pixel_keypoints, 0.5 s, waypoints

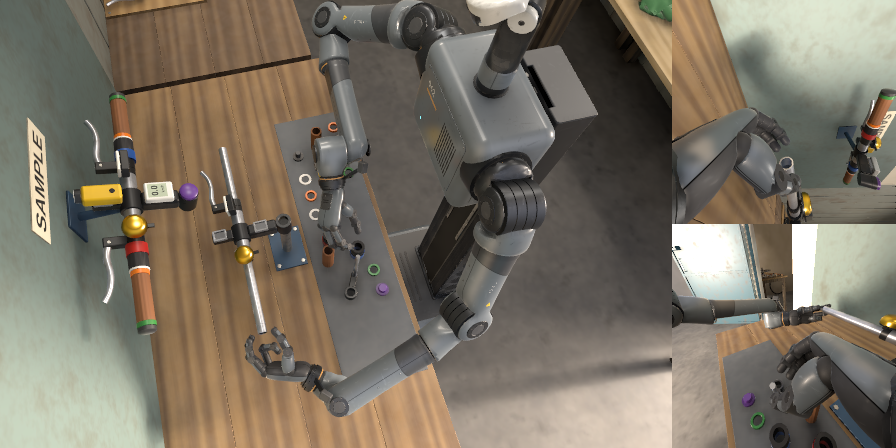R 40 33 1281, 52 62 59, -52 78 -35, 30, tips 17 24 124, 26 70 125, 6 70 125, -13 40 67. L -168 264 1182, -40 -91 -11, 91 -38 -14, 45, tips 17 -16 123, 26 -77 125, 6 -77 124, -13 -40 66. Base. Camera 2210, 3 -41 -91

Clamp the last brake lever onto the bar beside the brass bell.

R497518482513537506510561506t500500500i500500500m500500500r500500500 L448737500438662500416675499t500500500i500500500m500499500r500500500 B500500500
